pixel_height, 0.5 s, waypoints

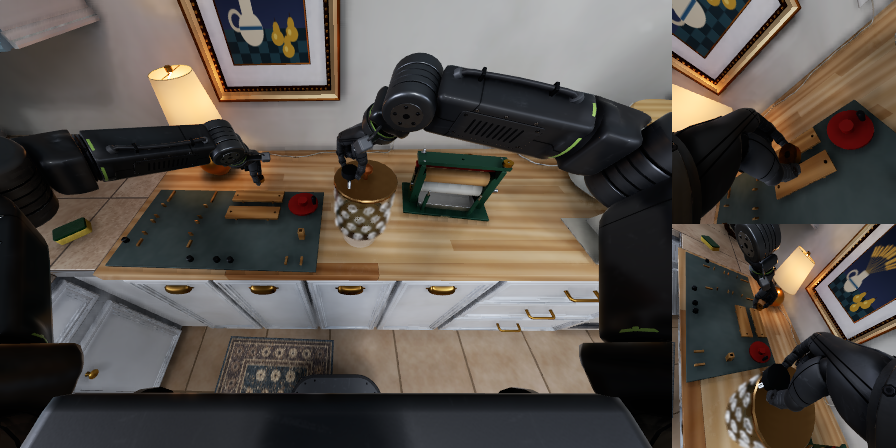R 26 306 384, -1 100 1, -63 -1 78, 18, tips 12 17 104, 13 59 105, 6 38 53, -9 36 47, -19 35 43. L -234 432 510, 0 100 0, 9 0 -100, 14, tips 13 -21 104, 13 -56 105, 5 -38 53, -8 -35 47, -18 -35 43. Base. Head 0 52. Camera 662, -1 79 61, 100 2 0

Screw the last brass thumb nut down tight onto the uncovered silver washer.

R407197323499464500485t501514497i502487496m500500501r500499500l500500500 L279152300500475500486t501487497i502513497m500500500r500501501l500500500 B500500500
